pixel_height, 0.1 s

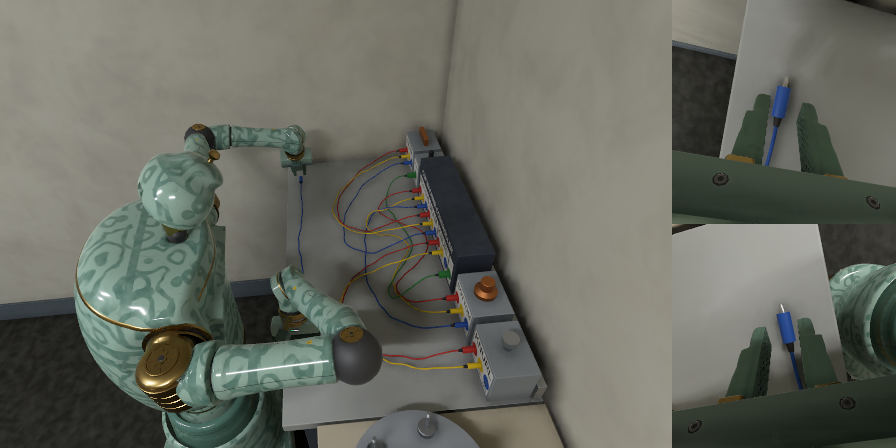R -148 937 520, 2 92 -39, -100 0 -6, 24. L -200 939 1294, -2 92 38, 100 0 7, 24. Base. Camera 989, -5 68 73, 100 7 0

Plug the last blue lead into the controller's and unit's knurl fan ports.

R300361052500500501500 L298171050500500500500 B500500500
